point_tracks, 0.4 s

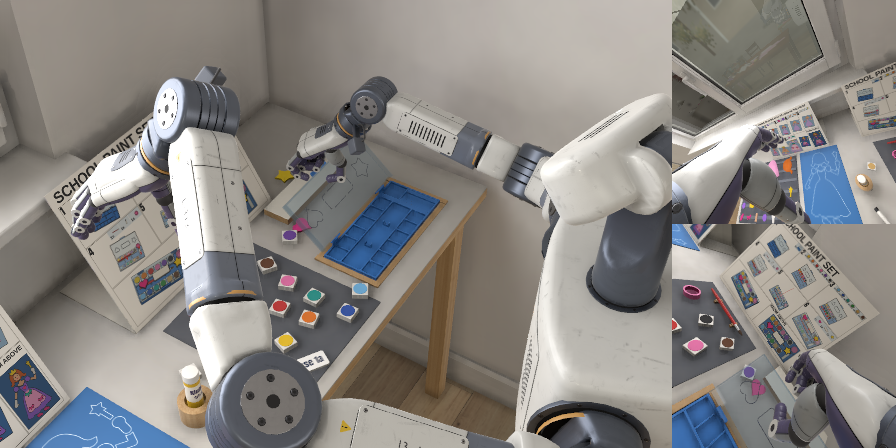R -34 -82 1812, 1 71 70, -99 -9 11, 18, tips 17 24 106, 17 71 108, 6 43 74, -10 40 66, -21 39 60. L -243 0 1147, 1 72 69, 98 14 -16, 96, tips 15 12 123, 21 -106 124, 4 -106 125, -13 -107 122, -28 -104 102. Base. Camera 1310, -1 -72 -69
0: (315.6, 132.4, 1.727)
1: (327.1, 181.6, 1.809)
2: (307.5, 179.9, 1.814)
3: (0.017, 0.024, 0.106)
4: (0.017, 0.071, 0.108)
5: (0.006, 0.043, 0.074)
6: (-0.010, 0.040, 0.066)
7: (-0.021, 0.039, 0.060)
10: (119.8, 147.1, 1.064)
11: (181.4, 229.9, 1.138)
12: (92.1, 216.8, 1.156)
13: (0.015, 0.012, 0.123)
14: (0.021, -0.106, 0.124)
15: (0.004, -0.106, 0.125)
16: (-0.013, -0.107, 0.122)
17: (-0.028, -0.104, 0.102)
base: (0.000, 0.000, 0.000)

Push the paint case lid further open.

0: (315.7, 116.2, 1.764)
1: (326.3, 167.3, 1.842)
2: (308.7, 162.0, 1.854)
4: (0.016, 0.071, 0.108)
6: (-0.010, 0.041, 0.066)
